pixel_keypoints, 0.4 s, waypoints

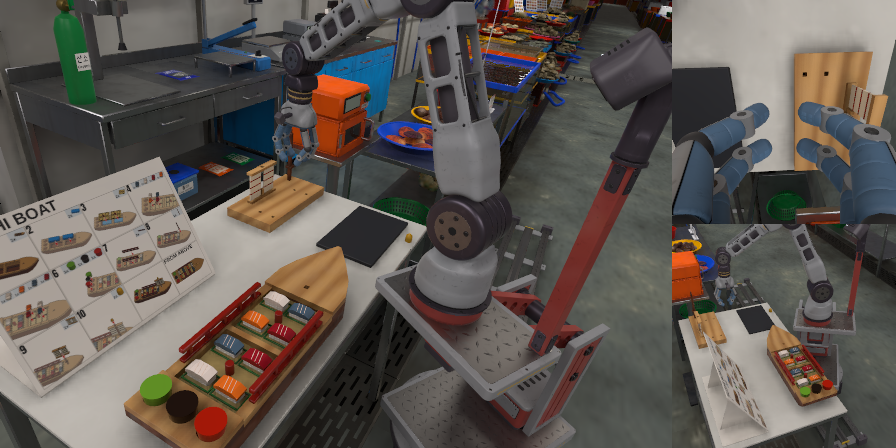R -110 -179 1164, -13 84 53, -86 -36 35, 24, tips 18 -20 147, 18 20 146, -18 19 146, -18 -20 147. Base. Camera 1507, 10 -85 -52

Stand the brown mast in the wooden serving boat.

R462295598464360594454355591t500500500i500499500m500500500r500500500
